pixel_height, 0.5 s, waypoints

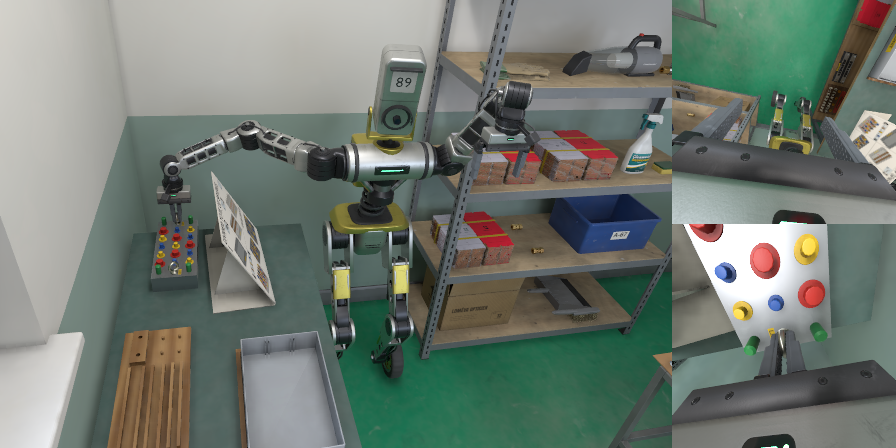R -501 1026 1517, 0 100 0, -98 0 -21, 8. L 458 592 1167, 0 100 0, -98 0 -20, 110. Base. Camera 1109, 4 56 83, 100 -7 0

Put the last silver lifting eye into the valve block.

R176218078500510500492 L495172518 B500500500
